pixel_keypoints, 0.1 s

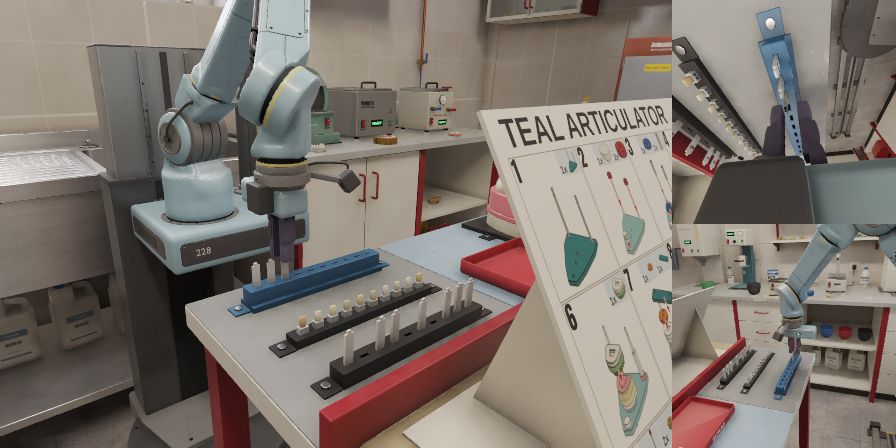R -67 35 579, -1 95 31, -61 -25 75, 14. Base. Camera 283, 1 -95 -32

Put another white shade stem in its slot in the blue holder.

R455383482465529483451517484
